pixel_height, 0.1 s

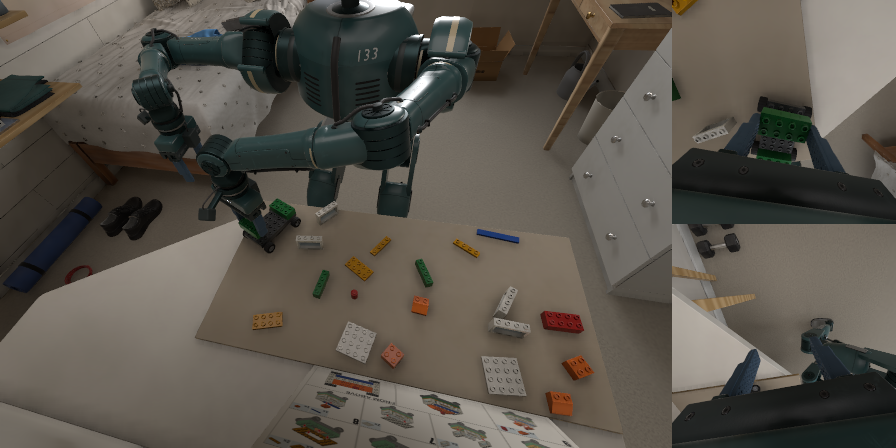R -412 522 614, 0 100 0, 18 0 98, 70. L -244 563 446, 0 100 1, -79 0 61, 63. Base. Camera 653, -6 79 61, 100 7 0

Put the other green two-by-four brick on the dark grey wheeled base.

R195166131 L251224083500500500490 B500500500
